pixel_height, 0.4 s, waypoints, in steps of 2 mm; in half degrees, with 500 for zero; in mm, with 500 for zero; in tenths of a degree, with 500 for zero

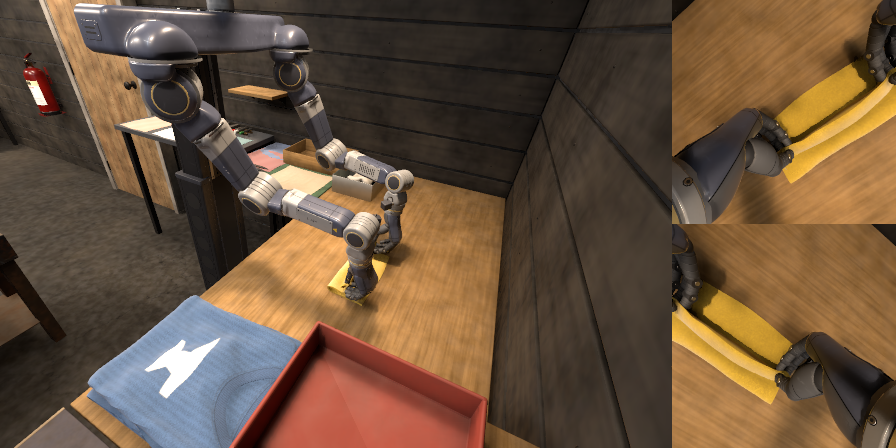R 72 624 634, -48 78 39, 76 60 -27, 1, tips 16 41 122, 20 58 124, 4 57 124, -12 54 122, -27 57 110. L 159 624 810, -60 78 16, -66 -60 45, 3, tips 17 -40 123, 21 -58 124, 4 -58 125, -13 -55 121, -27 -56 109. Base. Camera 1469, 3 55 83, 100 -5 0

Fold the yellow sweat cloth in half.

R349285416502500504499t501510496i500494498m500498499l500500500 L372249416502500504497t500489496i500507498m500504499r500500500l500500500 B500500500
